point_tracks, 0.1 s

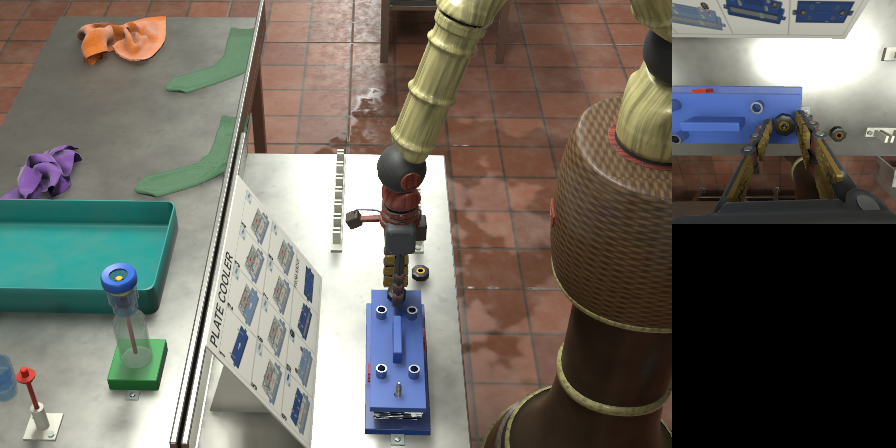R 112 117 1729, 1 76 65, -2 -65 76, 39. Base. Camera 2160, -1 -76 -65
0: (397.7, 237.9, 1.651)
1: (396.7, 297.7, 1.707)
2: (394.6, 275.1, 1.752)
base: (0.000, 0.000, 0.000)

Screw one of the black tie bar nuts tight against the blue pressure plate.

0: (397.8, 239.0, 1.652)
1: (396.6, 295.3, 1.714)
2: (394.7, 279.4, 1.746)
